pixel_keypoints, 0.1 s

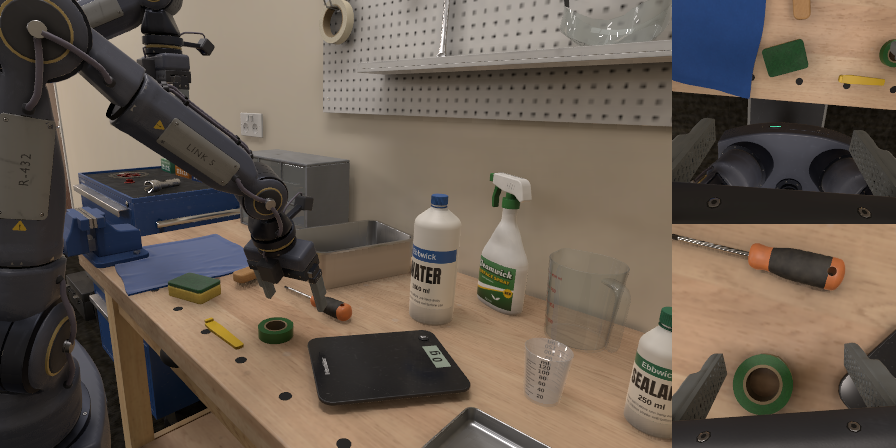R -72 127 774, 17 79 59, 89 14 -44, 96. L -313 -189 832, -2 96 27, 67 21 -71, 110. Camera 1281, 1 -96 -27

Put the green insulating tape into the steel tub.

R428539489419605490475627490 L329249500349352500321347500
